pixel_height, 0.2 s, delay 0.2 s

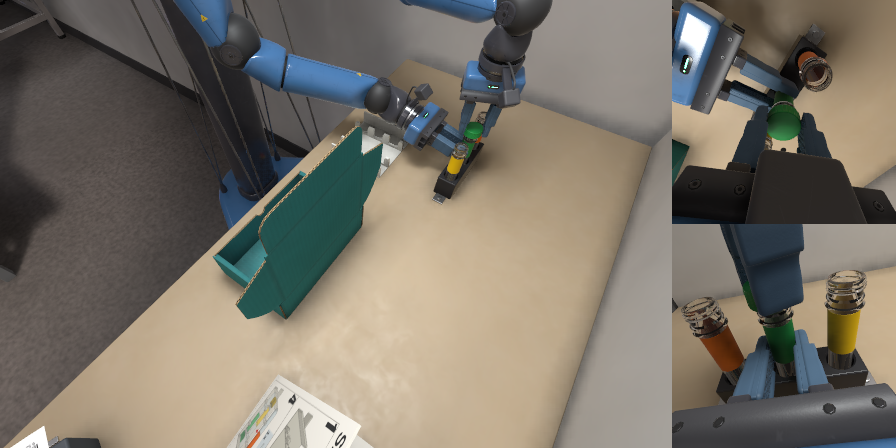R 259 541 534, 79 21 -58, -59 0 -81, 24. L 262 474 533, 1 100 0, 97 -1 -25, 34. Base. Camera 617, -2 84 54, 100 3 0

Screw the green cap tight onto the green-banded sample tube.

R462149077500500500486 L473127140501609500490 B500500500
